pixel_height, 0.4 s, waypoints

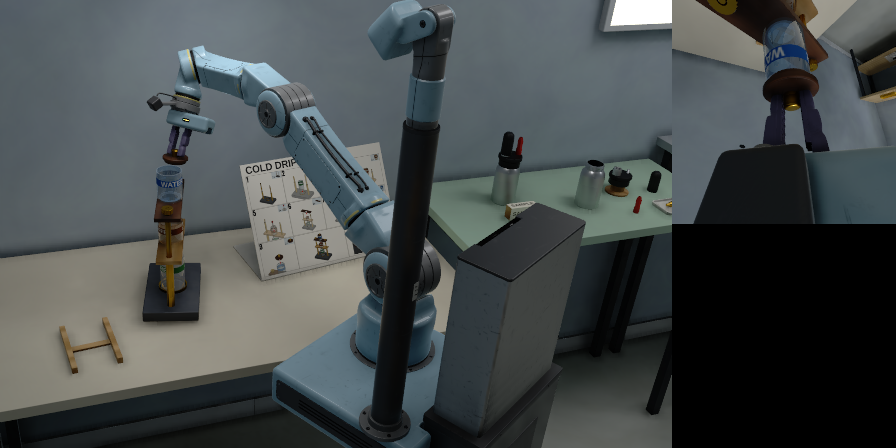R -320 774 1699, -21 87 -45, 91 0 -42, 16. Base. Camera 1159, 3 49 87, 100 -6 0

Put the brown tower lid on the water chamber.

R170150383500500500484 B500500500
